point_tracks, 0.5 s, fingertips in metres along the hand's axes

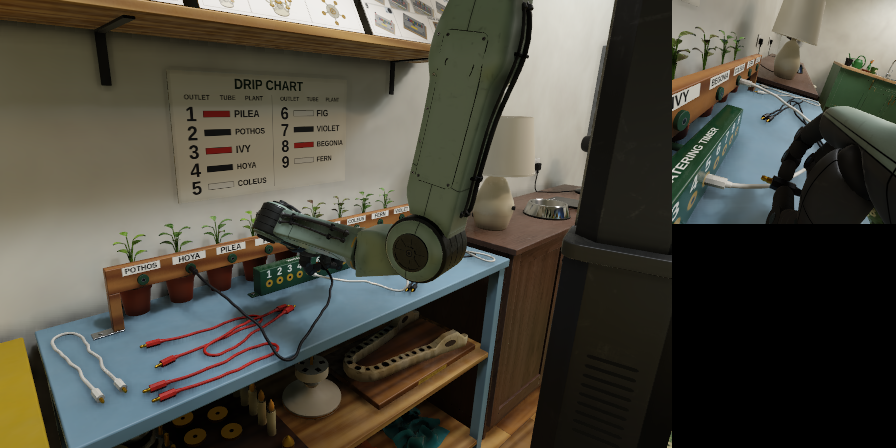R -32 116 1070, 0 75 66, 85 -35 40, 0, tips 23 42 127, 28 68 130, 8 54 75, -14 52 67. Base. Camera 1263, 1 -96 -28
0: (321.1, 233.7, 0.991)
1: (318.9, 270.0, 1.066)
2: (325.7, 266.9, 1.074)
3 thumb: (0.023, 0.042, 0.127)
4 index: (0.028, 0.068, 0.130)
5 middle: (0.008, 0.054, 0.075)
6 ring: (-0.014, 0.052, 0.067)
base: (0.000, 0.000, 0.000)

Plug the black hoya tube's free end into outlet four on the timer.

0: (310.8, 240.9, 1.033)
1: (307.1, 274.8, 1.108)
2: (312.7, 271.1, 1.119)
3 thumb: (0.026, 0.060, 0.118)
4 index: (0.029, 0.050, 0.119)
5 middle: (0.008, 0.053, 0.076)
6 ring: (-0.014, 0.051, 0.067)
